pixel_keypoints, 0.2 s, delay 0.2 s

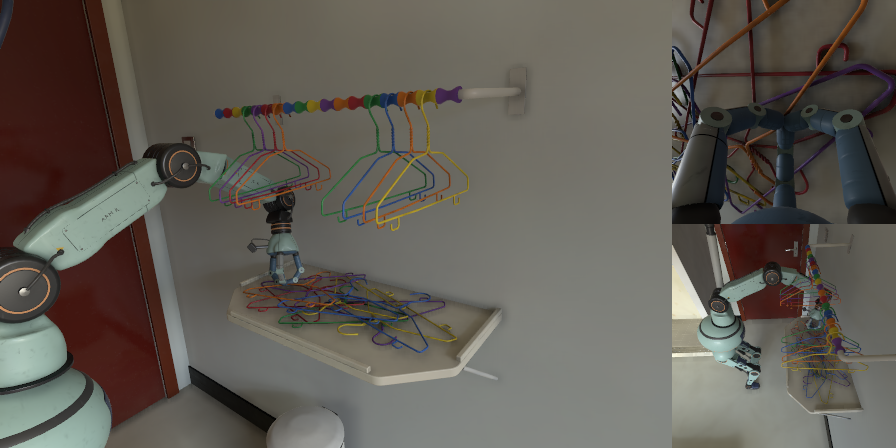R -145 177 1176, 9 99 -14, 11 13 99, 0, tips 0 -9 132, 5 5 133, -6 5 133. Base. Camera 490, -7 -96 -27

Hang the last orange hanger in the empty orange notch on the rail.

R443520494446582490449582500t500517487i480486478m520486479 B500500500
